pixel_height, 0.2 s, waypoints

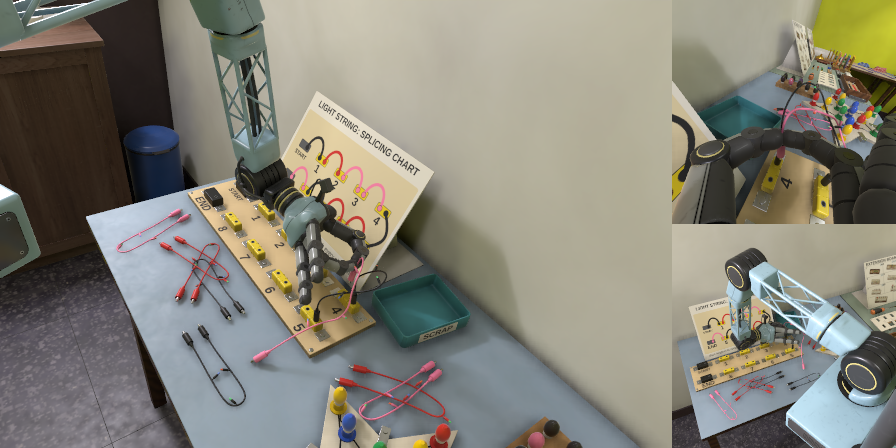R 93 630 689, 72 27 -64, -61 -17 -77, 0, tips 0 -13 158, 30 125 157, 0 6 160, -30 123 158. Base. Camera 751, 5 61 79, 100 -9 0

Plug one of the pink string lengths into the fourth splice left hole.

R359272101501499500501t500508495i500501499m500487492r500503497
